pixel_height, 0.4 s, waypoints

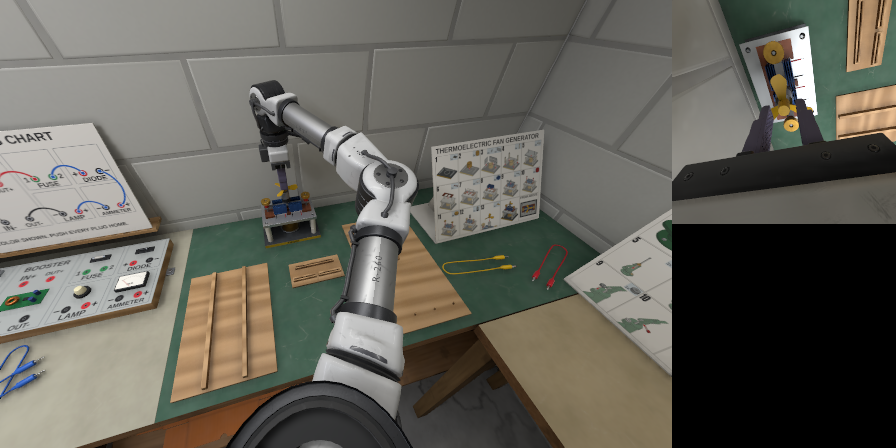R -153 402 599, 0 100 0, 28 0 -96, 30. Base. Camera 591, 0 69 72, 100 0 0

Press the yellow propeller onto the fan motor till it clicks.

R280172231500500500560
